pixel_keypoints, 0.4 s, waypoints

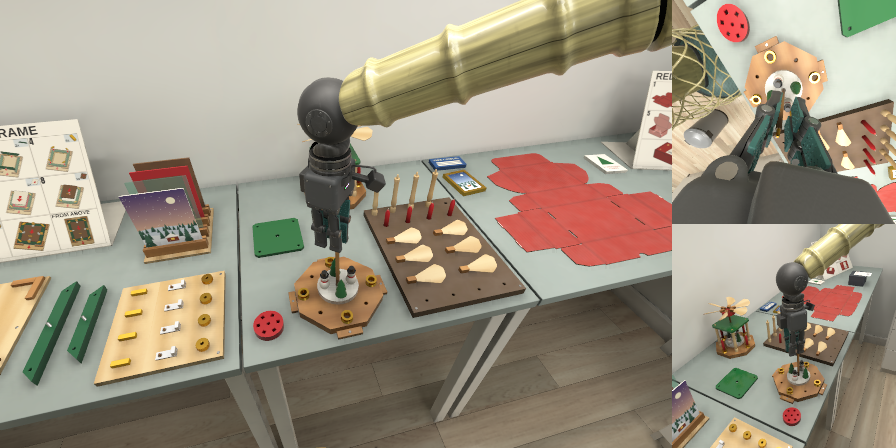R -8 22 596, 1 76 65, 42 -59 69, 16. Camera 574, 0 -75 -66

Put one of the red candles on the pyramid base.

R495395450490499450501476463
